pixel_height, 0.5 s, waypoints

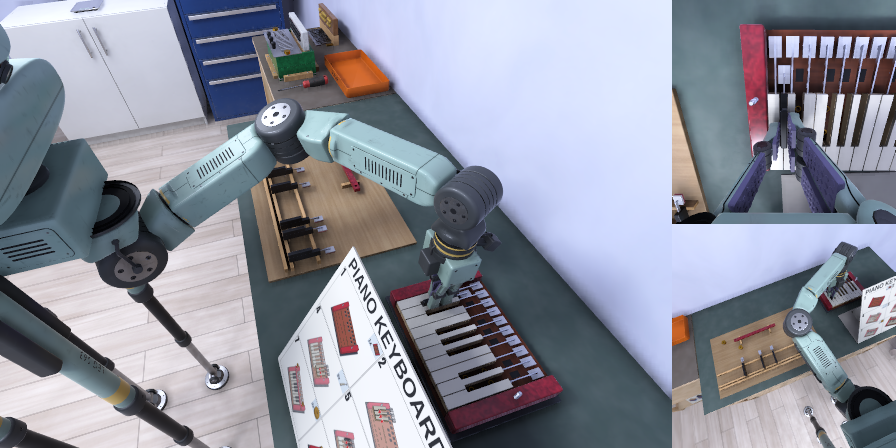R 165 577 350, 0 100 0, 28 0 -96, 10. Base. Camera 641, -3 73 68, 100 4 0

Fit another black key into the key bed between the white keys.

R437290074500500500509 B500500500
